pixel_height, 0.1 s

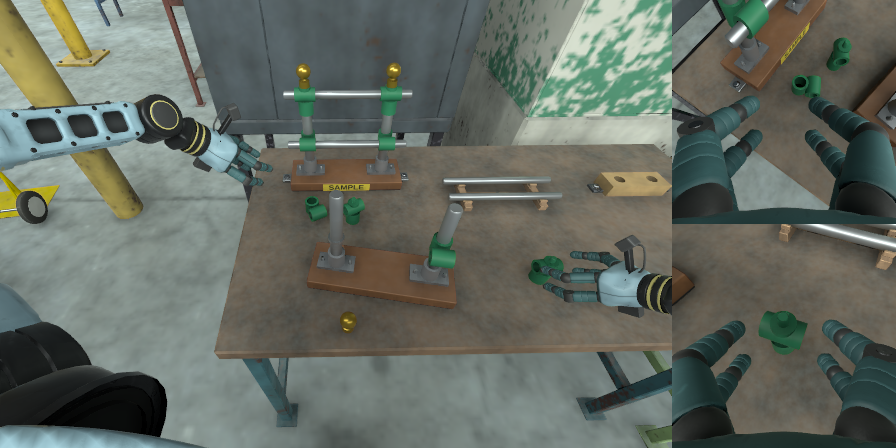R 462 542 352, -34 64 69, 90 1 43, 69, tips 19 -42 131, 19 42 131, -19 42 131, -19 -42 131. L -175 435 551, 54 74 39, 58 1 -82, 43, tips 18 30 131, 19 -30 132, -19 -30 131, -19 30 131. Base. Camera 609, 0 75 66, 100 0 0

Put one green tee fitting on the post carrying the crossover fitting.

R548266048500501500499t500501500i500500500m500500500r500500500 L255166174500500500501i500500500m500500500r500500500 B500500500
